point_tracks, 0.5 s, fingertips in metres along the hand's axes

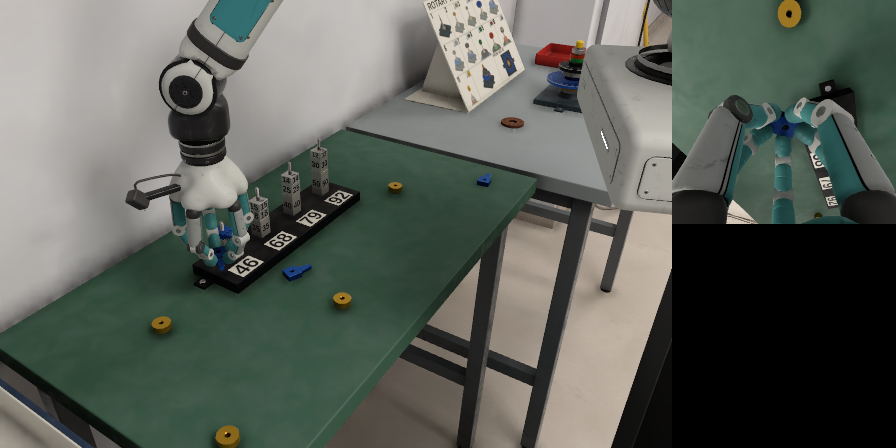R -173 38 882, 1 85 53, 30 -51 81, 22, tips 0 -18 146, 15 -5 146, 11 15 146, -12 15 146, -20 -5 147. Base. Camera 599, -2 -85 -53
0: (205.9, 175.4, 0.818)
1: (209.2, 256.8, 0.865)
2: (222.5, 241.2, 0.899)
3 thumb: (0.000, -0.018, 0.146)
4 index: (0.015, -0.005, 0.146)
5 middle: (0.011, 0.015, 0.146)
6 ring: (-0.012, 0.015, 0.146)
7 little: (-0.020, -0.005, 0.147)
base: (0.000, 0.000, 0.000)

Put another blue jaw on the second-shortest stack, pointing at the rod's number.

0: (237.6, 110.3, 0.911)
1: (246.2, 184.9, 0.963)
2: (244.0, 177.3, 0.986)
3 thumb: (0.000, -0.001, 0.136)
4 index: (-0.007, 0.004, 0.131)
5 middle: (-0.003, -0.005, 0.131)
6 ring: (0.004, -0.005, 0.131)
7 little: (0.005, 0.002, 0.131)
